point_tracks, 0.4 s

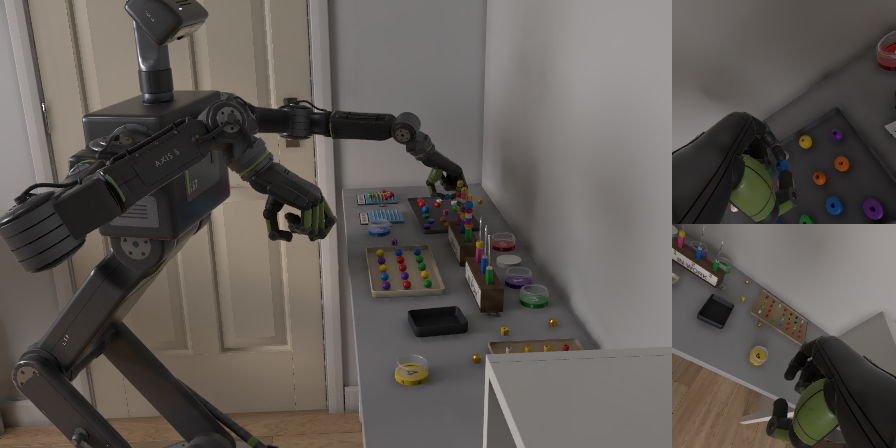R -55 31 1174, 4 94 34, 99 -1 -10, 13, tips 17 27 106, 18 67 107, 7 44 74, -10 40 66, -21 39 60. L 290 -61 1942, 4 94 33, -99 7 -9, 4, tips 17 -32 106, 18 -60 108, 6 -43 71, -10 -41 63, -21 -39 57. Base. Camera 660, -4 -94 -34
0: (295.1, 169.3, 1.133)
1: (289.5, 242.8, 1.176)
2: (310.2, 242.7, 1.172)
3: (0.017, 0.027, 0.106)
4: (0.018, 0.067, 0.107)
5: (0.007, 0.044, 0.074)
6: (-0.010, 0.040, 0.066)
7: (-0.021, 0.039, 0.060)
10: (446.8, 154.8, 1.902)
11: (441.8, 199.9, 1.941)
12: (450.9, 199.2, 1.943)
13: (0.017, -0.032, 0.106)
14: (0.018, -0.060, 0.108)
15: (0.006, -0.043, 0.071)
16: (-0.010, -0.041, 0.063)
17: (-0.021, -0.039, 0.057)
base: (0.000, 0.000, 0.000)

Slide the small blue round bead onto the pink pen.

0: (295.0, 169.5, 1.133)
1: (289.4, 243.1, 1.175)
2: (310.2, 242.9, 1.172)
6: (-0.010, 0.041, 0.065)
10: (452.9, 135.8, 1.810)
11: (447.1, 183.5, 1.850)
12: (456.4, 182.9, 1.852)
13: (0.017, -0.033, 0.106)
14: (0.018, -0.059, 0.107)
